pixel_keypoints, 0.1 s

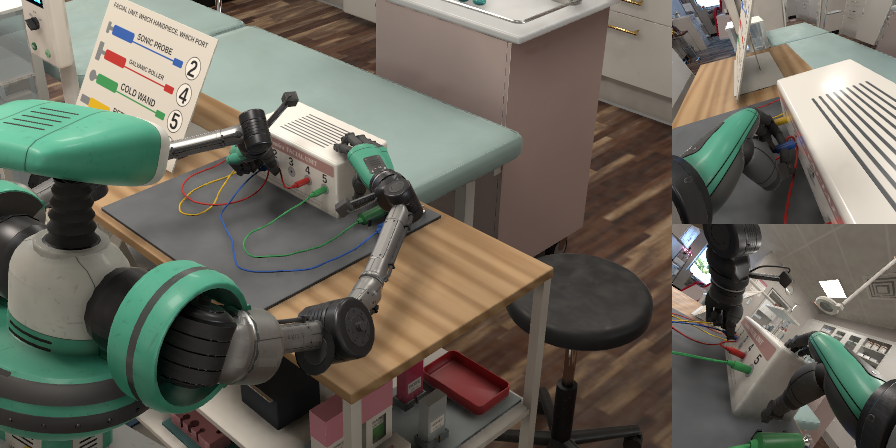R 24 -95 1951, -27 20 94, -28 -95 12, 96, tips 15 -12 123, 21 106 124, 4 106 125, -13 107 122, -28 104 102. L -138 -109 2058, 36 58 73, 68 38 -63, 0, tips 18 -35 106, 18 -57 108, 6 -43 70, -10 -40 62, -21 -40 56. Base. Camera 1037, -2 -85 -52

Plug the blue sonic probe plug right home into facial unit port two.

R530409505520475503504397505t500500500i500486504m501479502r500500500l500500500 L406365500434424500428419500t501484491i503515491m500500497r500500497l500500498 B500500500
